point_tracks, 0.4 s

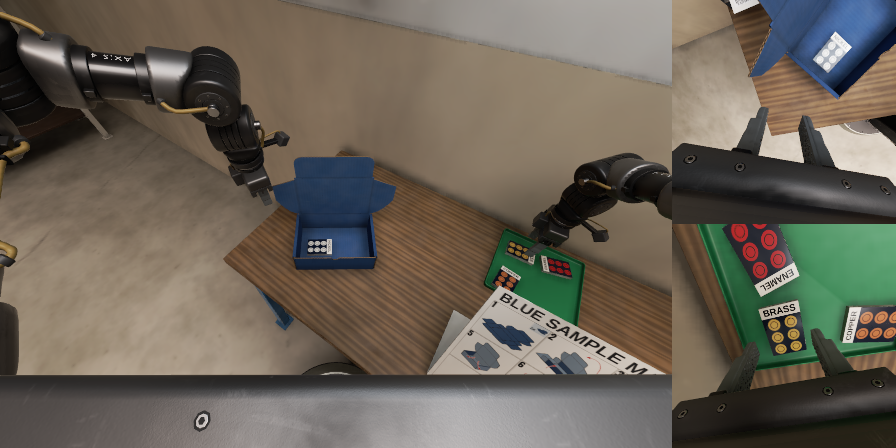R 601 60 758, 0 59 81, -53 68 -50, 65. L -181 -77 623, 0 44 90, 43 81 -39, 39. Base. Head 0 54. Camera 715, 0 -59 -81
0: (560.0, 219.0, 0.661)
1: (533.0, 232.9, 0.779)
2: (529.2, 253.0, 0.736)
10: (248.1, 160.7, 0.515)
11: (266.9, 201.4, 0.612)
12: (259.4, 183.5, 0.635)
base: (0.000, 0.000, 0.000)
head: (-0.001, 0.944)

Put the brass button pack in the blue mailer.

0: (558.6, 219.9, 0.663)
1: (532.1, 233.4, 0.782)
2: (528.1, 253.6, 0.739)
10: (247.9, 160.8, 0.515)
11: (266.7, 201.5, 0.611)
12: (259.2, 183.6, 0.635)
head: (-0.004, 0.944)
